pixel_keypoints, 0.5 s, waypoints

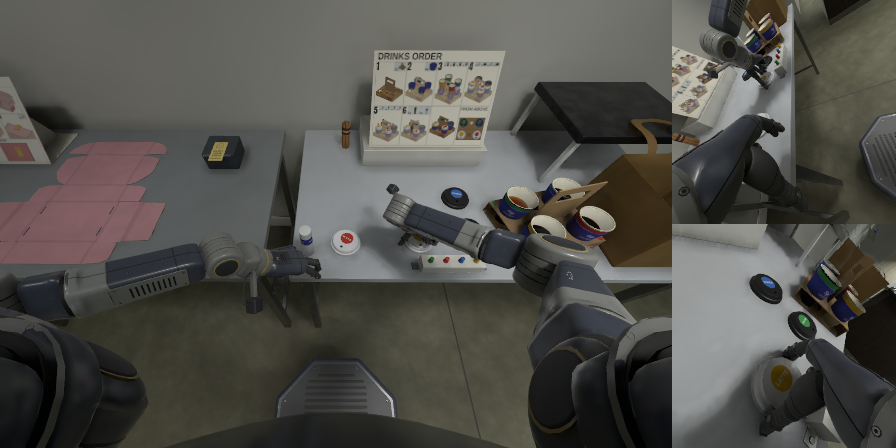R 264 46 822, 1 55 83, 97 -22 14, 96, tips 15 -12 123, 24 105 124, 6 106 125, -10 40 66, -22 39 60. L -103 149 668, 0 56 83, -92 33 -23, 96, tips 15 12 123, 23 -105 124, 6 -106 126, -10 -40 66, -22 -39 59. Base. Head 0 56. Camera 721, 0 -56 -83

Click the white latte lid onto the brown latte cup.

R593489502566526502595516502t500506502i500492501m500491500r500500499l500500499 L453553500t500500501i500500501m500500500r500500500l500500500 B500500500
